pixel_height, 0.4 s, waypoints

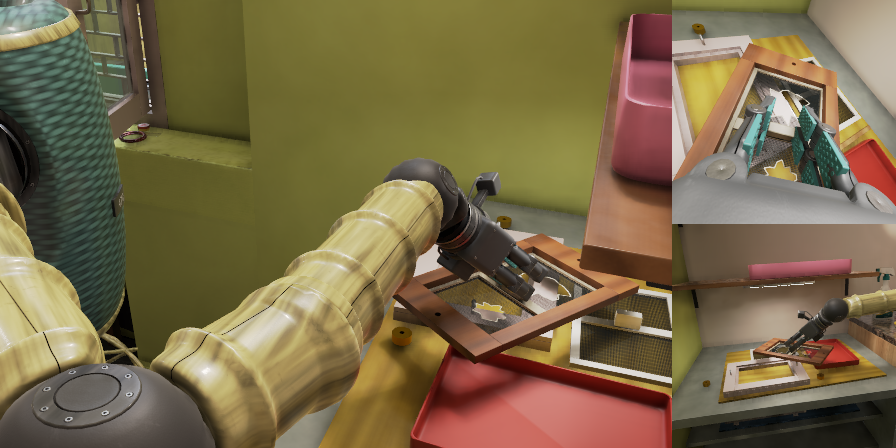R 243 453 757, 65 65 38, 51 0 -86, 33. Camera 564, 0 45 89, 100 0 0

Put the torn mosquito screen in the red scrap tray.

R534310111500552500490
